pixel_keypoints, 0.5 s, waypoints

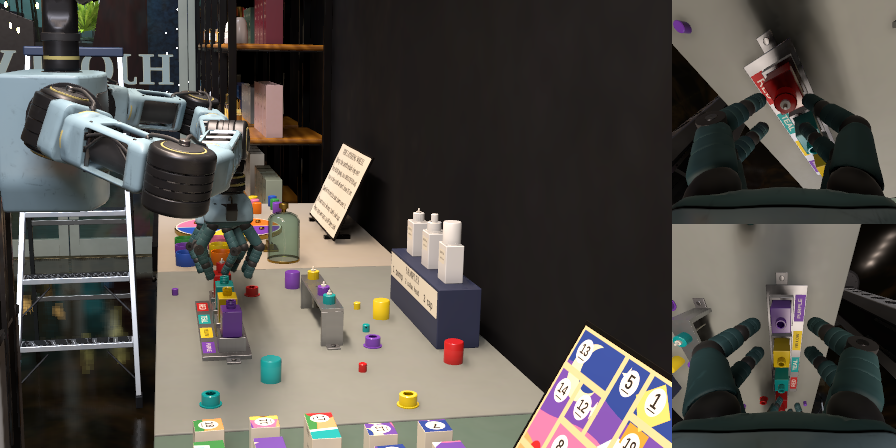R -184 77 1555, -2 98 19, -98 2 -20, 48, tips 19 -32 131, 19 32 131, -19 32 131, -19 -32 131. L -236 83 1802, -4 98 18, 95 10 -30, 36, tips 19 26 131, 19 -26 131, -19 -26 131, -19 26 131. Base. Camera 523, 2 -98 -19

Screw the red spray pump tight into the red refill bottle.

R392462500413564501370566500t500499500i500500500m500500500r500500500 L391471505400556520382562488t500500500i500500500m500500500r500500500 B500500500
